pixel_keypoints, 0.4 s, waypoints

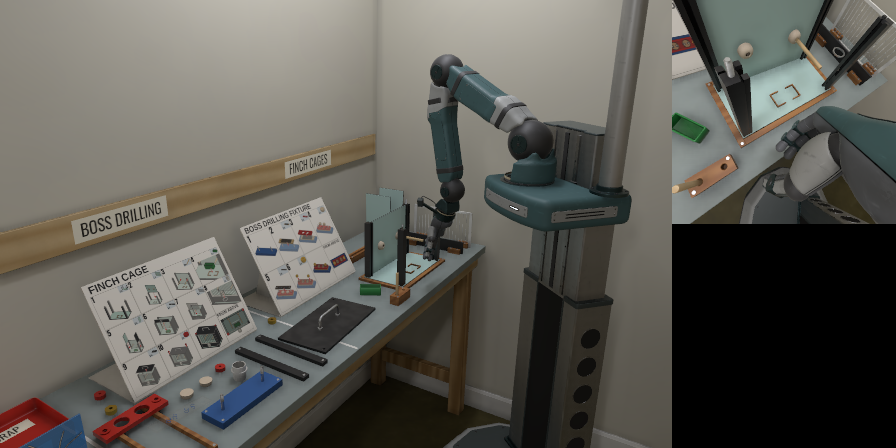R 299 103 1796, -31 95 -10, 14 14 98, 34, tips 15 23 124, 21 71 125, 4 72 126. Base. Camera 798, -2 -95 -31

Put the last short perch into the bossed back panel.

R577496466582551464572551468t500499500i500501500m500501499 B500500500
